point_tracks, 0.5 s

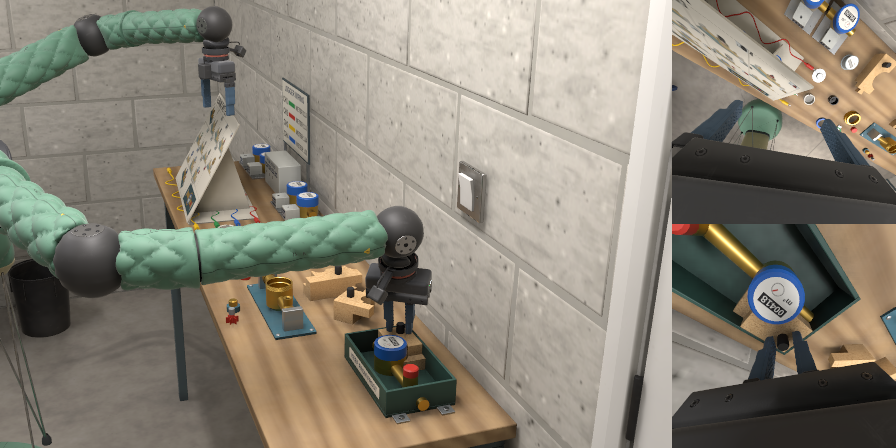R 117 185 1499, 6 83 56, -96 -10 25, 25. L -304 -303 2107, 0 94 35, 60 28 -74, 110. Camera 764, 0 -94 -35
0: (397.5, 272.1, 1.432)
1: (410.5, 325.5, 1.493)
2: (386.7, 322.3, 1.504)
10: (215.3, 58.9, 2.065)
11: (230.2, 110.2, 2.059)
12: (205.2, 101.4, 2.156)

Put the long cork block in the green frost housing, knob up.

0: (396.0, 253.1, 1.424)
1: (414.6, 308.5, 1.482)
2: (380.6, 303.7, 1.500)
10: (215.2, 58.9, 2.065)
11: (230.2, 110.2, 2.059)
12: (205.2, 101.4, 2.156)
